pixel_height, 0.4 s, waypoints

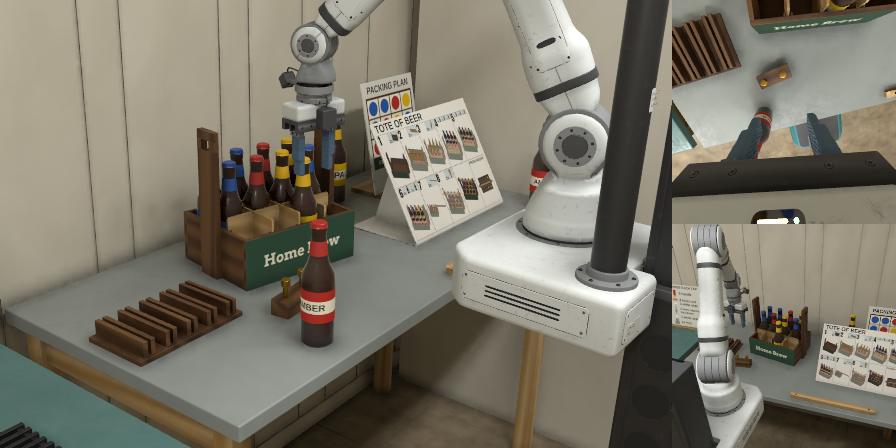R -32 441 1472, 0 100 1, 75 -1 67, 56. Base. Camera 733, 1 35 94, 100 -2 0

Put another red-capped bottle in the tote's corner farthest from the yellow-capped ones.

R320199271499500500500
